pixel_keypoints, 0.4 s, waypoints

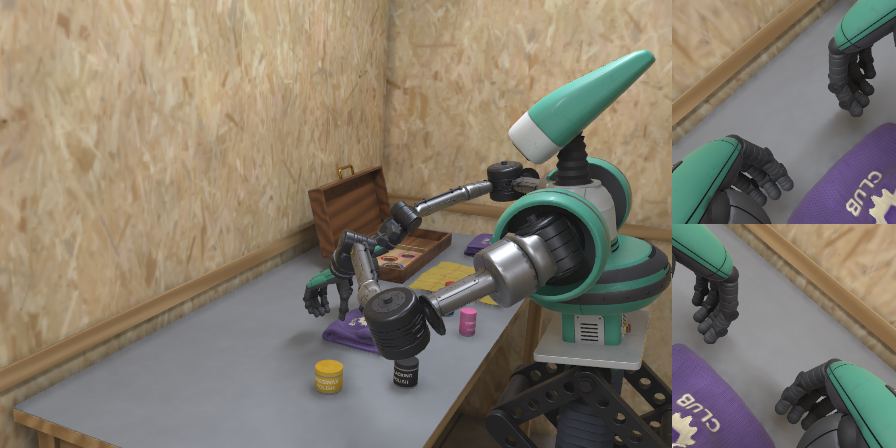R 57 169 1728, -4 99 13, -98 -6 18, 38, tips 15 21 124, 21 73 125, 4 73 125, -13 73 122, -27 75 109. L -6 202 1610, 8 94 35, 72 19 -67, 37, tips 15 -21 124, 21 -73 125, 4 -73 125, -13 -74 122, -27 -76 109. Base. Camera 690, 2 -96 -26

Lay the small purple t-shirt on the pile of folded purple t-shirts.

R523530500533603500509600501t500499500i500501500m500500500r500501500l500500500 L491560501505636500486625502t500501500i500499500m500499500r500499500l500499500 B500500500
